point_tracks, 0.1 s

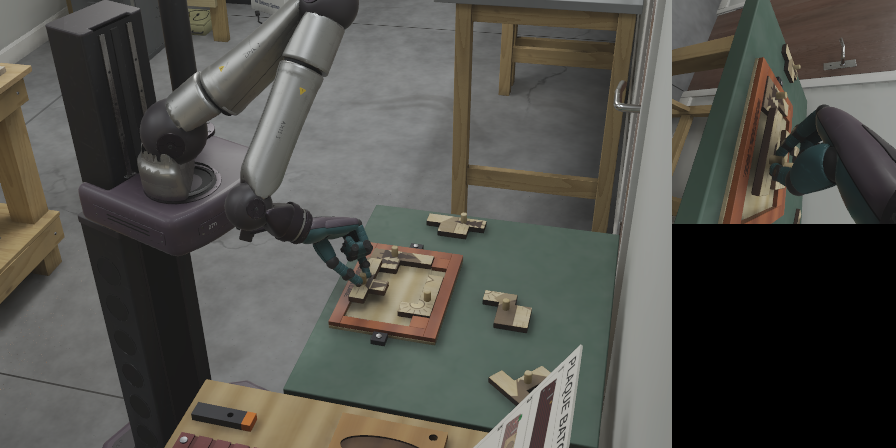R 43 85 1552, 57 82 11, 64 -52 57, 1, tips 16 34 124, 16 57 126, 6 44 66, -10 42 59, -22 41 53. Base. Camera 982, -5 -83 -55
0: (320.2, 215.6, 1.539)
1: (356.6, 276.7, 1.546)
2: (364.3, 269.9, 1.558)
3: (0.016, 0.034, 0.124)
4: (0.016, 0.057, 0.126)
5: (0.006, 0.044, 0.066)
6: (-0.010, 0.042, 0.059)
7: (-0.022, 0.041, 0.053)
base: (0.000, 0.000, 0.000)

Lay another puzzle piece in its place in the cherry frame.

0: (320.9, 217.2, 1.542)
1: (357.1, 278.2, 1.548)
2: (364.3, 271.9, 1.560)
3: (0.017, 0.040, 0.123)
4: (0.017, 0.052, 0.123)
7: (-0.021, 0.041, 0.053)
